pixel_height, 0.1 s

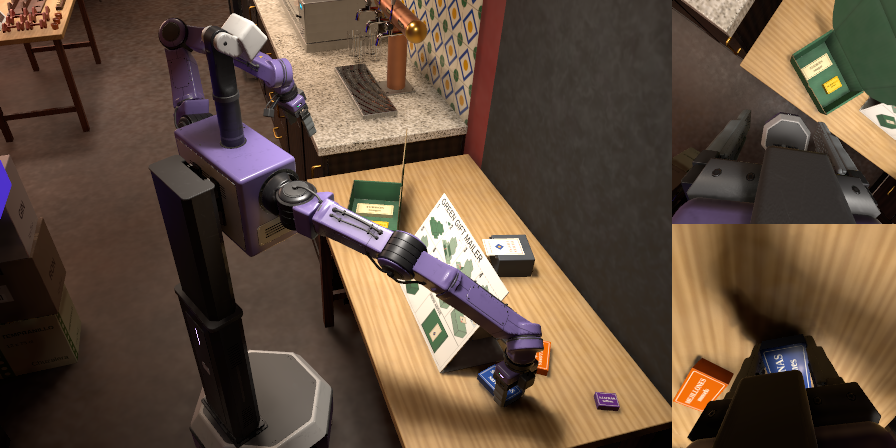R 397 1250 874, 0 100 0, -86 0 -50, 57. L -132 904 1630, 26 94 22, 64 0 -77, 90. Base. Camera 1279, -2 62 78, 100 3 0

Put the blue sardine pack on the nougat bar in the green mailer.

R509393029500500500490 L301124374 B500500500
